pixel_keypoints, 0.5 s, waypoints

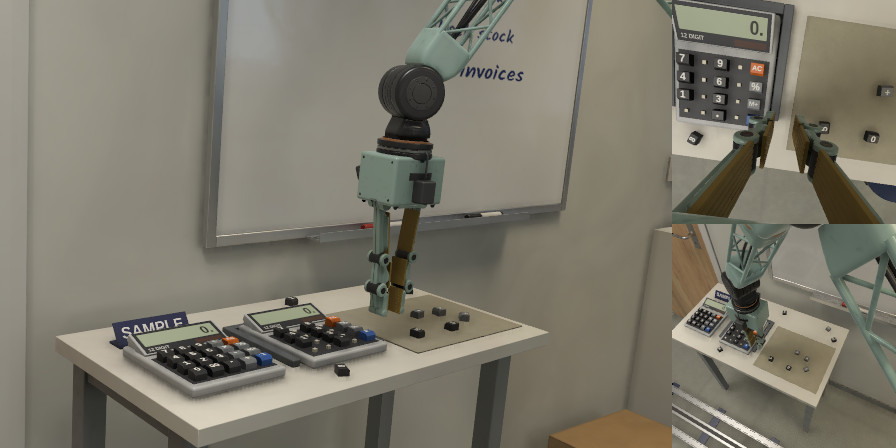R 85 123 1383, -10 98 18, 73 -5 68, 28. Base. Camera 1248, 8 -98 -19

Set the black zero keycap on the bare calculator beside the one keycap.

R616516564600617565618612563 B500500500
